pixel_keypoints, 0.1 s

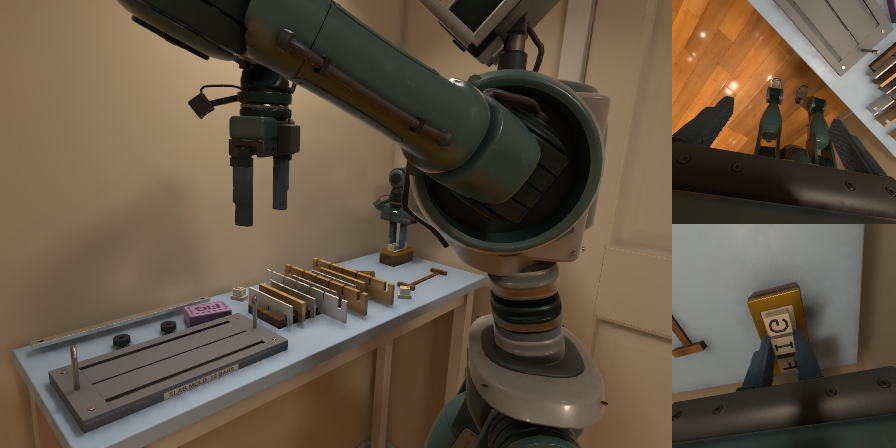R 193 62 1410, -3 97 23, -73 -18 66, 23. L -99 -22 612, -5 97 22, 25 -20 95, 110. Base. Camera 414, 4 -98 -21

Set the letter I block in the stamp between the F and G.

R562472502562529506557527495
